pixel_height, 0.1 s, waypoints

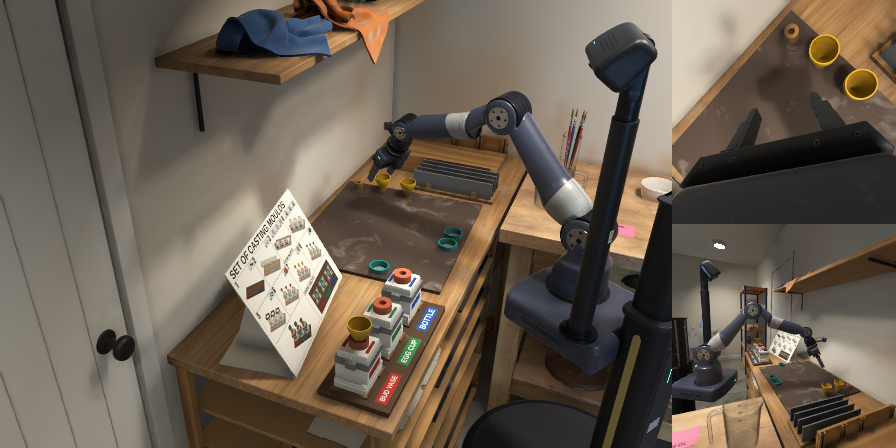R 136 905 1891, -30 86 40, 80 0 60, 72. Base. Camera 1050, 0 50 87, 100 1 0

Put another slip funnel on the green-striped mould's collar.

R381166129498508499500 B501499500
